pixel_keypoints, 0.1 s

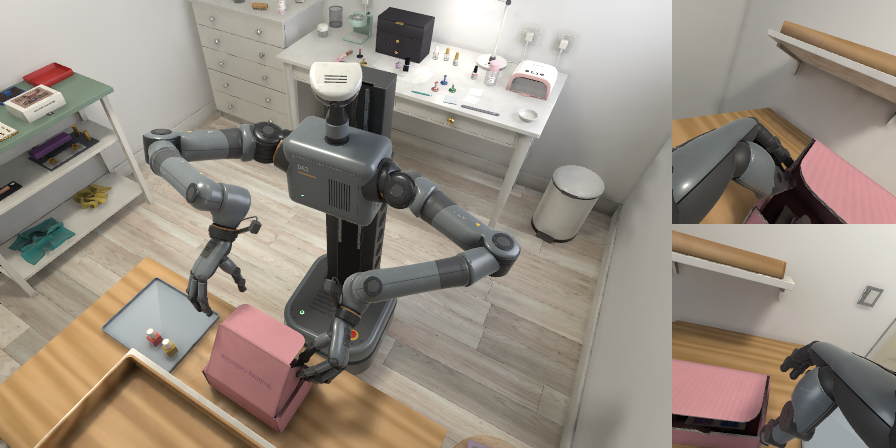R -255 168 972, 23 86 45, -73 46 -50, 76, tips 17 0 124, 28 93 125, 6 93 125, -17 93 121. L -74 319 940, -83 54 14, -35 -69 63, 5, tips 16 -34 125, 24 -57 126, 6 -53 124, -14 -57 120. Base. Camera 1047, 0 -68 -74

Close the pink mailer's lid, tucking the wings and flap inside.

R372555463409595484371637475t500500500i500500500m500500500r500500500 L511673500464709498466720503t501492498i499510497m500500500r500501500 B500500500
